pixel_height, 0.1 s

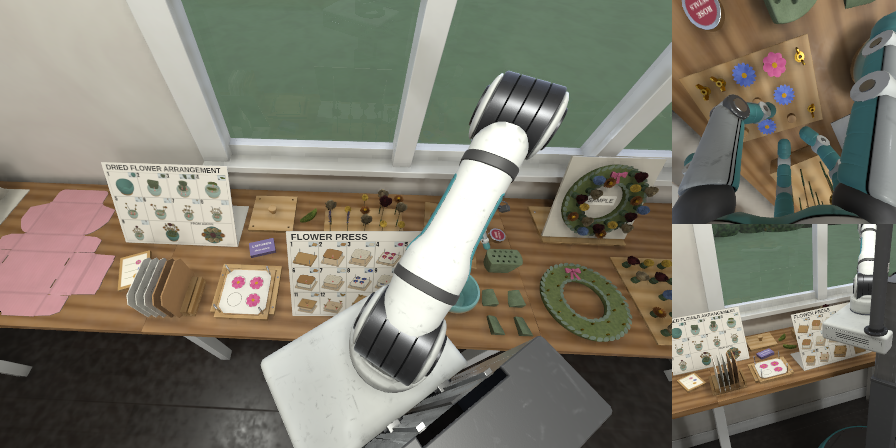R 412 803 568, 4 100 -8, -99 3 -12, 42, tips 0 -29 146, 113 -37 129, 17 23 146, -17 24 147, -113 -37 129. Base. Camera 943, 0 82 57, 100 0 0

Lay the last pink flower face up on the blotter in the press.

R466232092507518501499t500500500i499500501m500500500r500500500l500500501 B500500500
